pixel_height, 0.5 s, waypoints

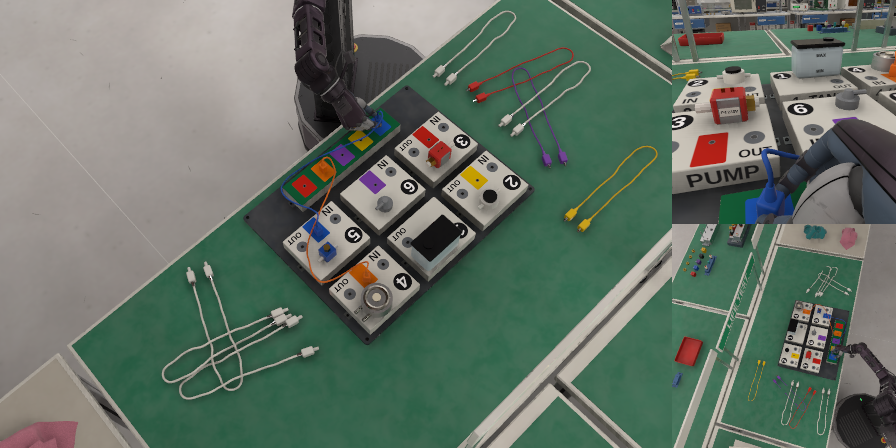R 20 1423 967, 66 75 12, 22 -4 -97, 5, tips 13 26 104, 13 49 105, 5 38 52, -9 36 47, -18 35 43. Base. Camera 1486, -5 90 44, 100 5 0

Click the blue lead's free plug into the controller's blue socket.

R376122055500500500495t501518494i503482493m500500500r501499501l500500500 B500501500
